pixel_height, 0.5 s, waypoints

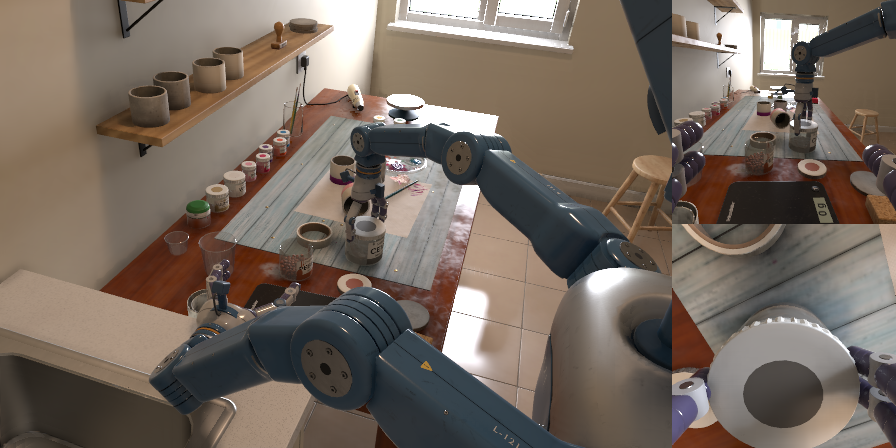R 110 752 1177, 2 100 -3, 65 1 76, 86, tips 0 -54 145, 12 48 147, -12 51 147. L -102 603 761, 32 0 95, 95 0 -32, 112, tips 0 65 145, 12 -64 147, -12 -64 146. Camera 832, 3 53 84, 100 -5 0

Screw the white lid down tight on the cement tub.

R363228077500500500495t500499500i500501500m500501500 L256280230500500500501t500500500i500500500m500500500
